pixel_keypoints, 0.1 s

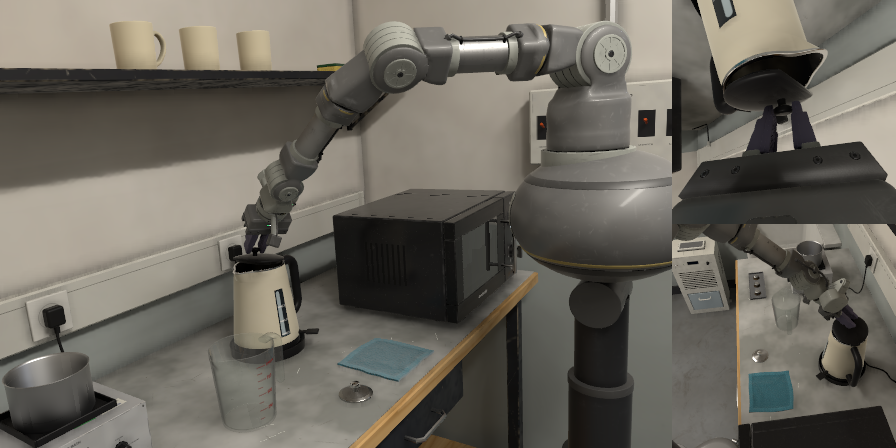R -188 51 1309, -37 63 69, -88 1 -48, 23. Camera 557, -8 -98 -20

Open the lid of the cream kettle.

R441470512428523503415520506
